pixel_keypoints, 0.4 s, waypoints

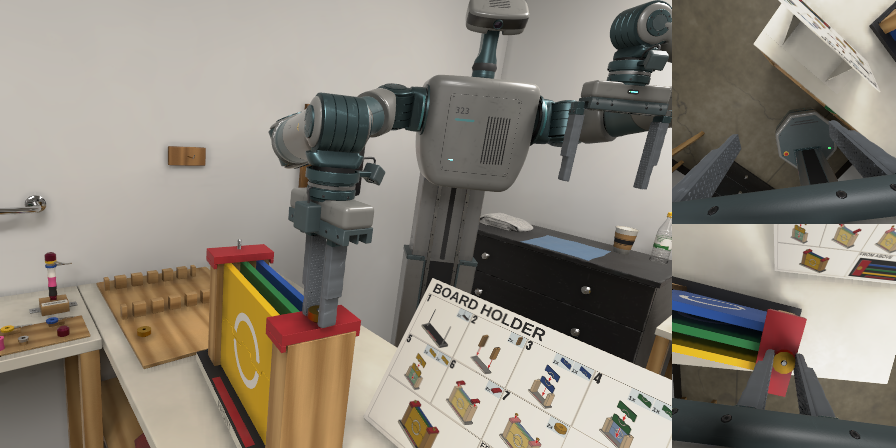R -24 123 589, -10 96 24, 59 25 -76, 29. L 494 -85 772, -10 97 24, -99 -11 4, 128. Base. Camera 551, 10 -97 -24

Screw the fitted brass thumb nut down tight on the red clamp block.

R490507501485625484479634515 L781331500724424500804437500 B500500500
